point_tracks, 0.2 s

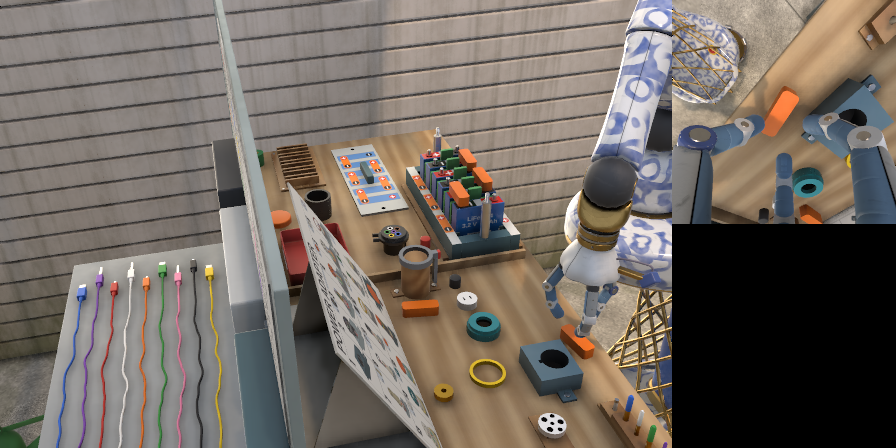R 396 154 1152, -1 85 52, -92 20 -35, 44, tips 0 -30 146, 26 15 146, -26 15 146. Base. Camera 838, -5 -84 -54
0: (591.0, 256.0, 1.089)
1: (591.8, 311.8, 1.163)
2: (560.8, 321.4, 1.141)
3: (0.000, -0.030, 0.146)
4: (0.026, 0.015, 0.146)
5: (-0.026, 0.015, 0.146)
base: (0.000, 0.000, 0.000)

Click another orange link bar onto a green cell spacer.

0: (590.2, 265.8, 1.098)
1: (591.1, 320.8, 1.171)
2: (560.2, 330.3, 1.150)
